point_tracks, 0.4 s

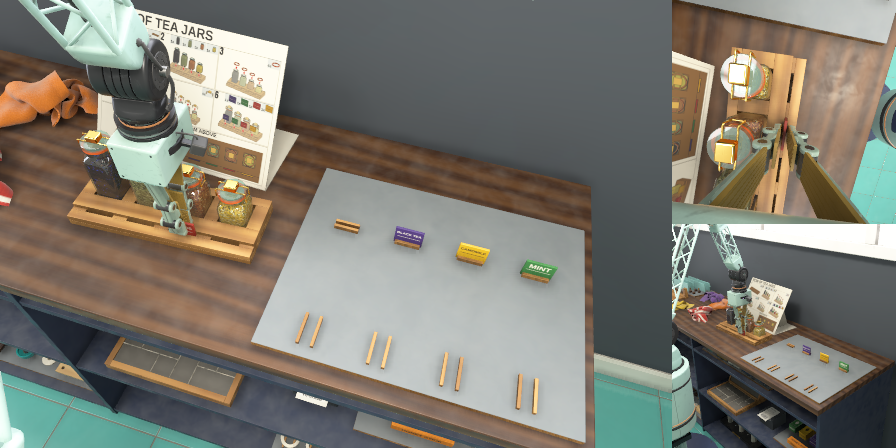R -297 -7 977, -4 62 79, -24 76 -61, 13. Base. Camera 1656, 4 -62 -78
0: (164.3, 175.5, 0.883)
1: (182.0, 212.7, 0.987)
2: (174.7, 225.8, 0.967)
base: (0.000, 0.000, 0.000)

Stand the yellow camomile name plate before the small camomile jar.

0: (163.3, 172.3, 0.876)
1: (181.2, 210.0, 0.981)
2: (173.8, 223.2, 0.961)
